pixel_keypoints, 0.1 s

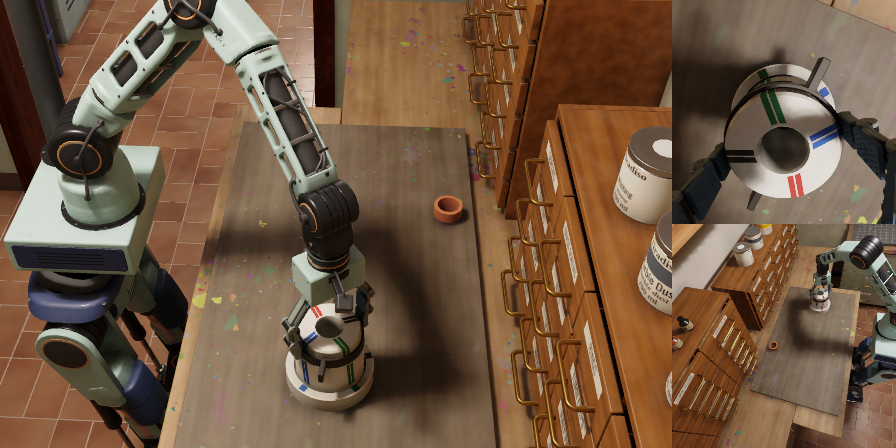R -11 180 1347, 0 72 69, -85 36 -38, 113. Base. Camera 1204, 0 -72 -70

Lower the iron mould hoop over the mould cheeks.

R492589500530635502453691498 B500500500
